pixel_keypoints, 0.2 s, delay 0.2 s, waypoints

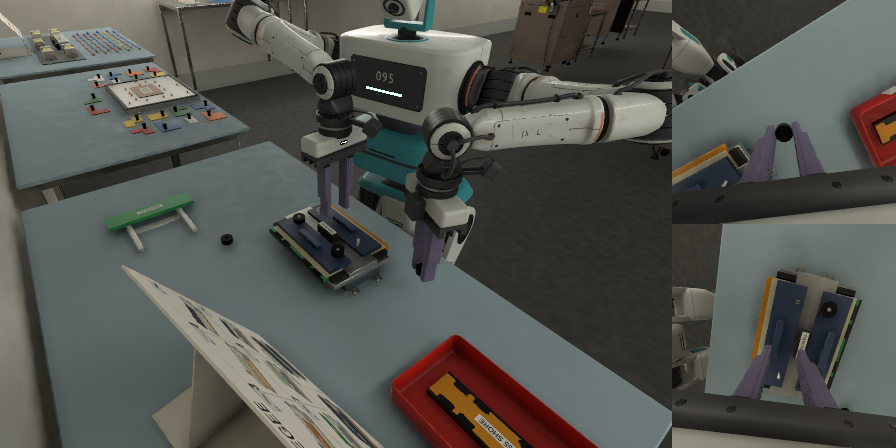R -2 -38 822, 0 81 59, -75 39 -54, 39. L 159 80 712, 1 81 58, 27 56 -78, 26. Base. Camera 1404, 0 -81 -59

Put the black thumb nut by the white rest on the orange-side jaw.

R436399504447465512435486495 L543437551542527553535510540 B500500500
